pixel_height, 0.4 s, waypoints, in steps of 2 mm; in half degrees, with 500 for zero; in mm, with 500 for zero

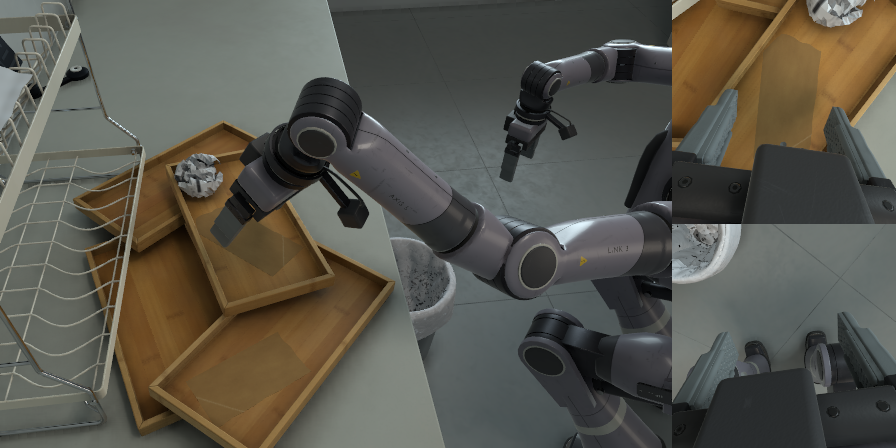R 407 825 1027, 0 100 0, 61 0 79, 94. L -103 504 525, -45 85 26, 60 8 79, 82. Camera 1391, 0 70 71, 100 0 0

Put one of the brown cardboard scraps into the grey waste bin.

R517162283 L248229425
